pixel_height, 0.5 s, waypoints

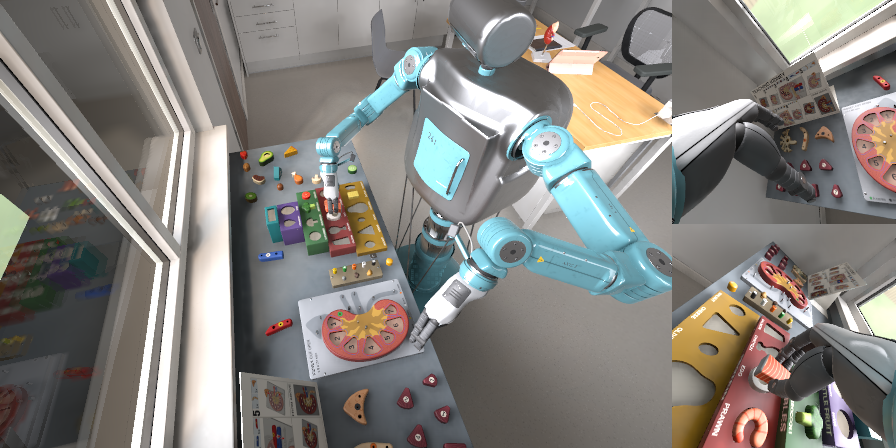R -44 929 802, 0 100 0, -4 0 -100, 23, tips 14 27 124, 24 65 126, 6 65 125. L 176 658 253, 0 100 0, 74 0 68, 96, tips 15 12 123, 21 -106 124, 4 -106 125. Base. Camera 1032, -3 79 61, 100 4 0

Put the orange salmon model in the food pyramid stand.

R341232090500472499486t501513497i499493498m499496499 L433320374500500500500 B500500500
